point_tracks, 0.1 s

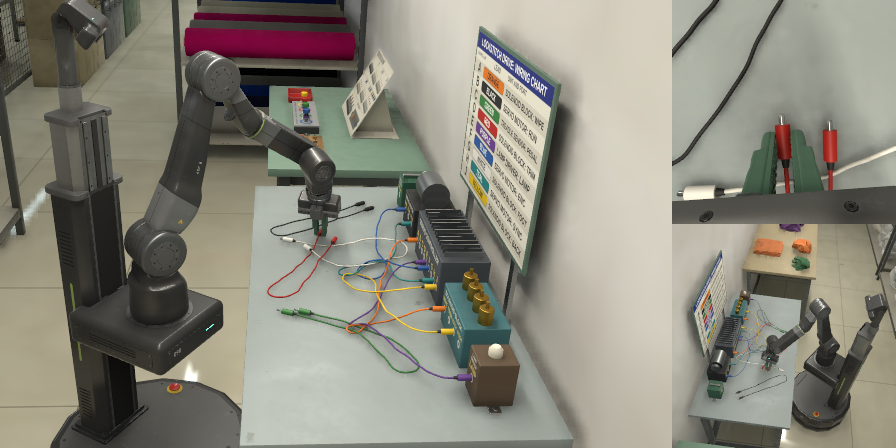R -43 19 2019, 2 75 66, 97 14 -18, 11. Base. Camera 921, 5 -90 -43
0: (318.3, 196.5, 1.940)
1: (314.2, 229.0, 2.022)
2: (325.0, 230.5, 2.016)
base: (0.000, 0.000, 0.000)

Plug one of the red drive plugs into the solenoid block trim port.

0: (320.8, 187.1, 1.911)
1: (319.0, 220.7, 1.992)
2: (325.9, 221.7, 1.988)
